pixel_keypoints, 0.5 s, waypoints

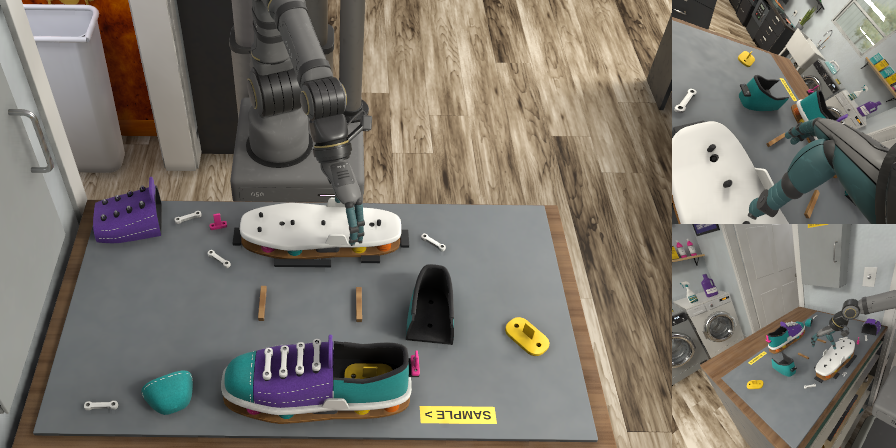R 20 -11 1381, -3 65 76, 32 73 -61, 81, tips 13 -9 103, 18 91 103, 4 92 103. Base. Camera 1997, 1 -67 -75

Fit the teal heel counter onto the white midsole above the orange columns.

R573458469536521452588558470t500498500i500499501m500498502 B500500500
